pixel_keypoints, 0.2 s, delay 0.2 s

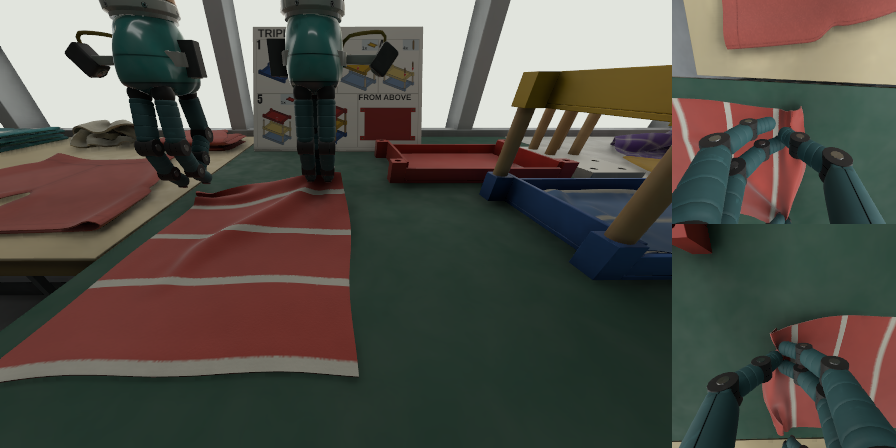R -22 -71 292, 0 85 53, 2 53 -85, 0, tips 0 -10 146, 12 3 146, -12 0 147. L -181 -69 292, 0 85 53, 0 -53 85, 0, tips 0 2 144, 12 -17 146, -12 -5 146. Base. Head 0 32. Camera 145, 0 -85 -53

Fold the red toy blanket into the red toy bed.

R478247500t500507497i500495498m500494497 L332250521377410561357429467t500524501i500493501m500479501 B500500500
